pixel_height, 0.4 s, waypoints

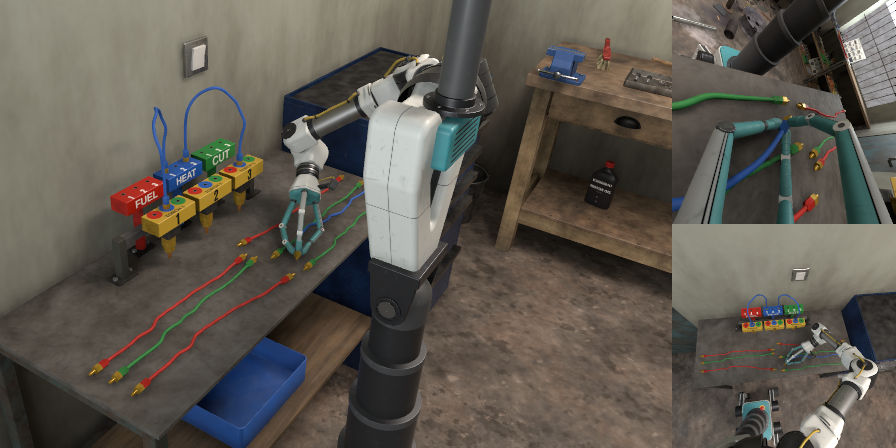R -19 910 1327, -4 50 -87, -88 -44 -21, 10, tips 0 -10 199, 12 6 197, -7 8 199. Base. Camera 929, 4 53 85, 100 -8 0

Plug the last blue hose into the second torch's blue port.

R298244032506502493490t500518493i483491493m522484489 B500500500
